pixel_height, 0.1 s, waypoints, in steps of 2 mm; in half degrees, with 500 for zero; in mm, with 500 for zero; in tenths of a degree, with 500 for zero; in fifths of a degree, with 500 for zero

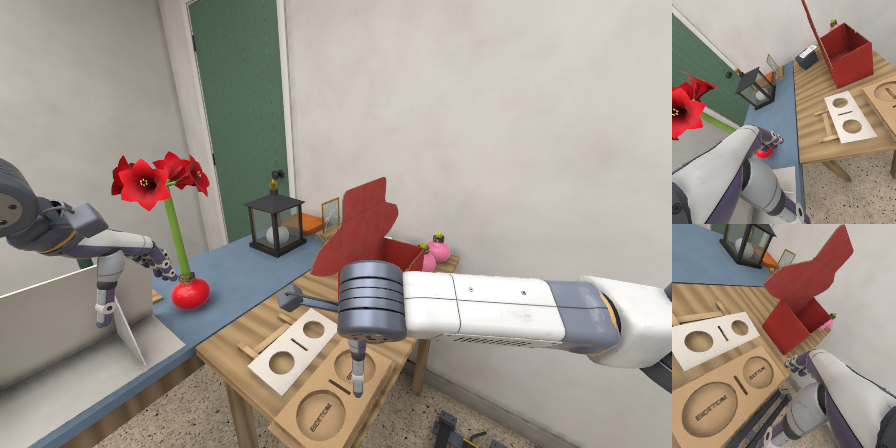R 47 372 328, 0 100 0, 23 0 97, 96, tips 15 -12 123, 21 106 124, 4 106 125, -13 107 122, -28 104 102. L -319 265 353, 0 100 0, -23 0 -97, 96, tips 15 12 123, 21 -106 124, 4 -106 125, -13 -107 122, -28 -104 102. Base. Head 13 22. Camera 1326, 0 37 93, 100 0 0

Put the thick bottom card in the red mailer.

R362355477501500500500t500500500i500500500m500500500r500500500l500500500 L140293531500500500500 B520492549
